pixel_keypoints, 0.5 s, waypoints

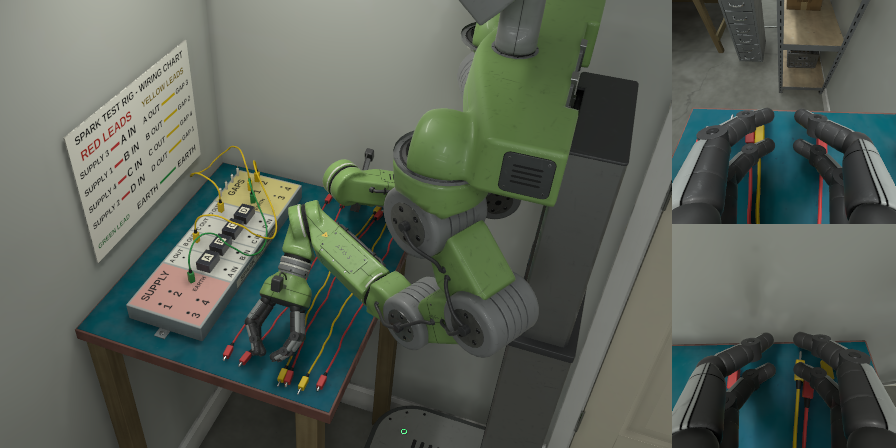R 84 -73 1718, 25 5 97, 93 24 -26, 19, tips 18 -18 147, 18 18 147, -18 18 147, -18 -17 146. L -125 238 1341, -28 95 -14, -93 -24 26, 20, tips 18 18 146, 18 -18 147, -18 -17 147, -18 18 147. Base. Camera 1092, 2 -77 -64

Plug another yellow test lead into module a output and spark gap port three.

R532448498535452498551458498t500500500i500500500m500500500r500500500 L465603492436691492458702491t500500500i500501500m500500501r500499500 B500500500
